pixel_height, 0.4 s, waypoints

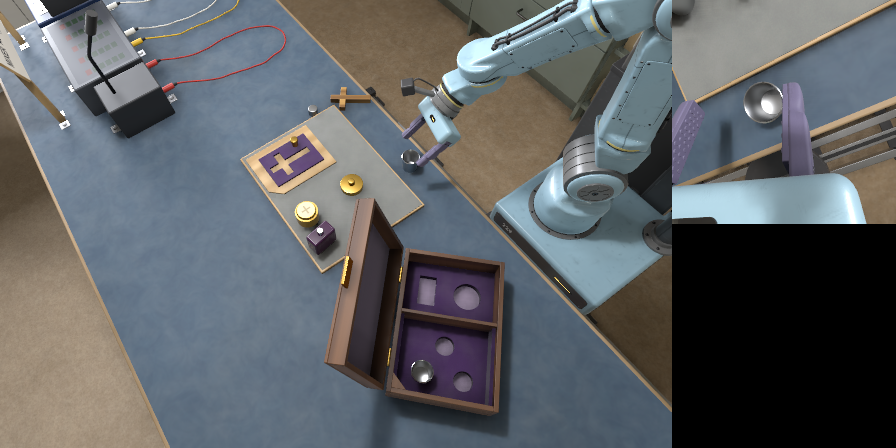R 94 810 606, -67 70 -24, -33 2 95, 64. Camera 890, -7 89 45, 100 7 0

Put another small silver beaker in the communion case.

R408134074500501500500
